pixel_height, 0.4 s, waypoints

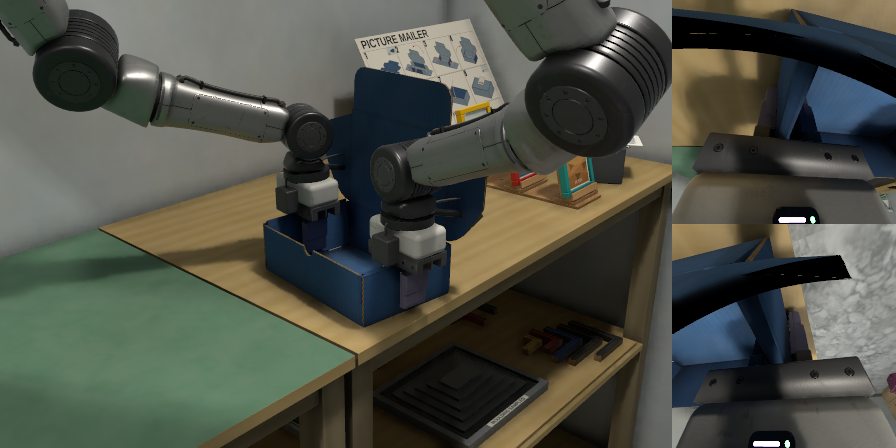R 85 463 911, 0 100 0, 61 0 -79, 16. L -51 456 1085, 1 100 0, 61 -1 -79, 18. Base. Camera 488, -1 37 93, 100 2 0

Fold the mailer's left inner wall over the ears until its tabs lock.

R405296021499500499500 L307238032500500499489 B500500500
